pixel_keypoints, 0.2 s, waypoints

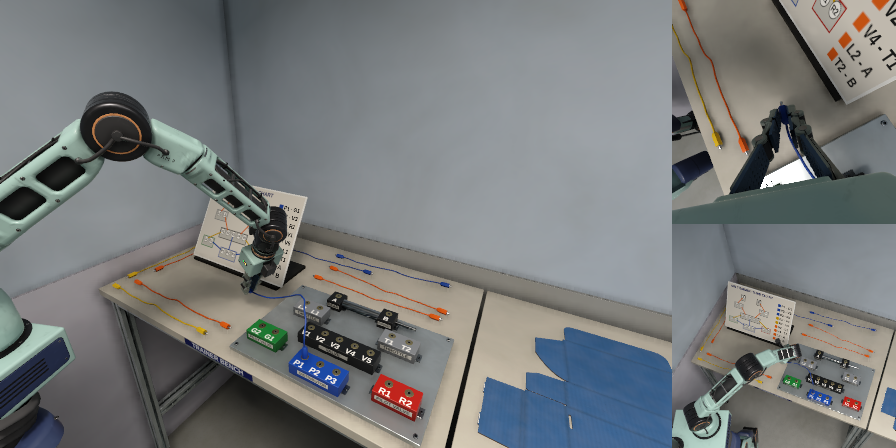R -253 182 942, -38 64 67, 70 -28 66, 14. Base. Camera 617, 2 -92 -39

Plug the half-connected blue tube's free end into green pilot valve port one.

R425536480419587469426582463
